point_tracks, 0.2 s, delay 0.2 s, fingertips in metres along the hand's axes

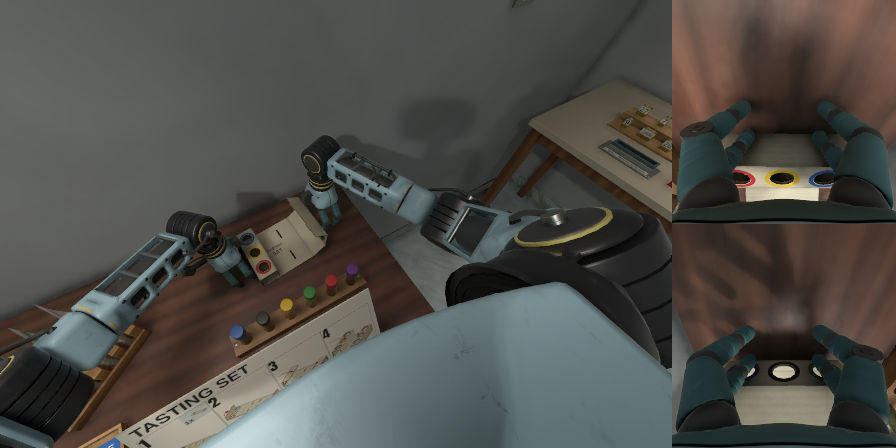R -42 -24 780, -5 56 83, 57 69 -44, 59, tips 19 -38 131, 19 37 131, -19 41 131, -19 -41 131. L -253 114 728, 11 47 88, -57 -69 44, 68, tips 19 42 131, 19 -43 131, -19 -42 130, -19 42 131. Base. Camera 1472, 0 -54 -84
0: (320.4, 185.9, 0.681)
1: (312.9, 205.3, 0.797)
2: (328.1, 224.2, 0.762)
3 thumb: (0.019, -0.038, 0.131)
4 index: (0.019, 0.037, 0.131)
5 middle: (-0.019, 0.041, 0.131)
6 ring: (-0.019, -0.041, 0.131)
10: (216.9, 248.6, 0.623)
11: (232.3, 253.7, 0.747)
12: (246.2, 279.2, 0.708)
13 thumb: (0.019, 0.042, 0.131)
14 index: (0.019, -0.043, 0.131)
15 middle: (-0.019, -0.042, 0.130)
16 ring: (-0.019, 0.042, 0.131)
base: (0.000, 0.000, 0.000)

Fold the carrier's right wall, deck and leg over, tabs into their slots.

0: (315.0, 184.6, 0.664)
1: (307.3, 204.9, 0.780)
2: (322.8, 224.5, 0.744)
4 index: (0.019, 0.038, 0.131)
5 middle: (-0.019, 0.038, 0.131)
6 ring: (-0.019, -0.039, 0.131)
10: (216.9, 248.7, 0.623)
11: (232.3, 253.8, 0.747)
12: (246.3, 279.3, 0.708)
14 index: (0.019, -0.042, 0.131)
15 middle: (-0.019, -0.042, 0.131)
